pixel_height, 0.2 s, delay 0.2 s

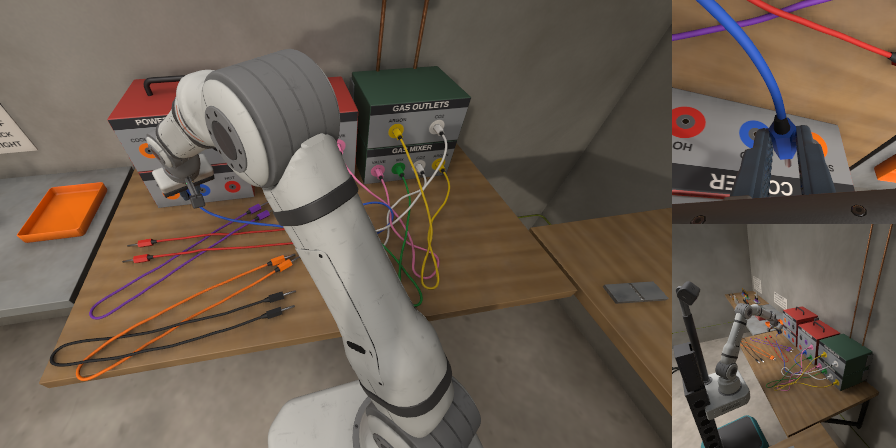R -359 498 575, -30 87 39, -80 0 -60, 18. Base. Head -15 47. Camera 624, 0 73 69, 100 0 0

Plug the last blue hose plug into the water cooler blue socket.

R195203069501547501482 B500500500
